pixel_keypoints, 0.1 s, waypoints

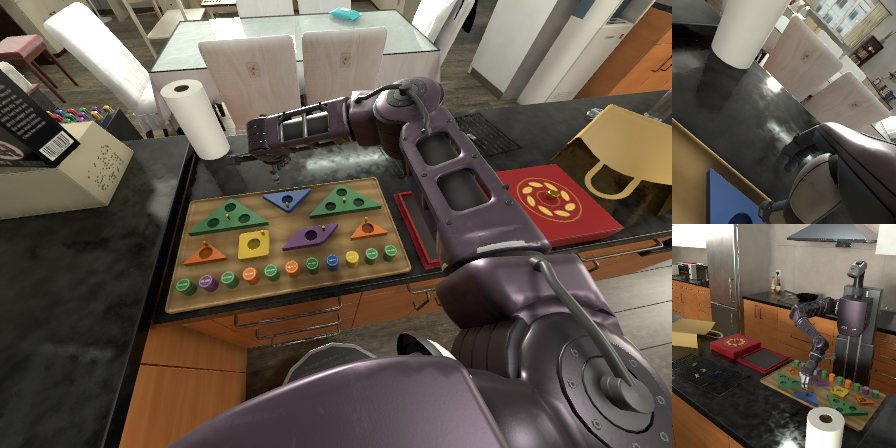R -164 -139 634, 0 56 83, -18 -81 55, 39, tips 13 14 104, 20 65 105, 5 65 105, -8 34 55, -18 33 50. Base. Head -19 56. Camera 544, 0 -56 -83

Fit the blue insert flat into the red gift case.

R431371507442436511441417503t500502500i500498500m500498500r500500498l499500498 B500501500 E501500
